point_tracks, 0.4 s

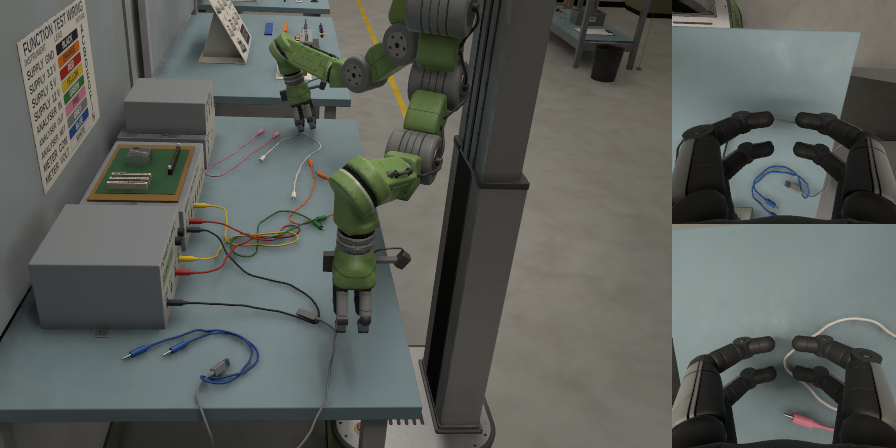R -84 -293 2063, 25 84 47, 0 49 -87, 16, tips 18 -16 130, 18 16 130, -18 17 130, -18 -16 130. L 22 163 1130, -5 87 50, 6 50 -87, 21, tips 18 18 131, 18 -18 131, -18 -18 131, -18 18 131. Base. Camera 781, 5 -87 -49
0: (296.9, 90.7, 2.006)
1: (307.9, 125.3, 2.078)
2: (307.5, 129.5, 2.047)
3: (0.018, -0.016, 0.130)
4: (0.018, 0.016, 0.130)
5: (-0.018, 0.017, 0.130)
6: (-0.018, -0.016, 0.130)
10: (352.8, 260.0, 1.071)
11: (349.3, 327.7, 1.113)
12: (347.5, 312.6, 1.148)
13: (0.018, 0.018, 0.131)
14: (0.018, -0.018, 0.131)
15: (-0.018, -0.018, 0.131)
16: (-0.018, 0.018, 0.131)
base: (0.000, 0.000, 0.000)

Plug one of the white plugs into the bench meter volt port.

0: (297.2, 81.0, 1.991)
1: (308.3, 116.2, 2.063)
2: (307.9, 120.3, 2.032)
3: (0.018, -0.016, 0.131)
5: (-0.018, 0.017, 0.131)
10: (352.9, 260.1, 1.071)
11: (349.4, 327.7, 1.113)
12: (347.5, 312.6, 1.148)
14: (0.018, -0.019, 0.131)
15: (-0.018, -0.019, 0.131)
16: (-0.018, 0.019, 0.131)
